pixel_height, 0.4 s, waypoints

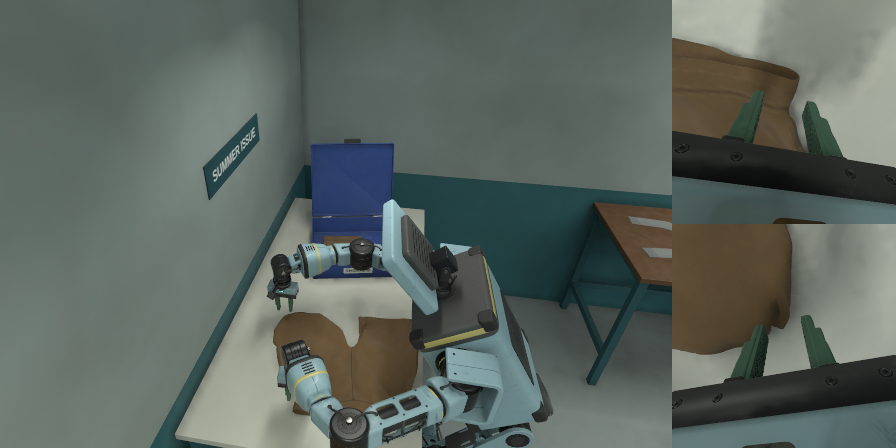R -197 1227 1260, 1 100 0, -99 1 17, 38. L -118 1243 866, -1 100 -1, -99 -1 10, 44. Base. Camera 1292, 0 55 84, 100 -1 0

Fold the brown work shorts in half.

R282317022500518500500 L297401023501504500500 B500500500
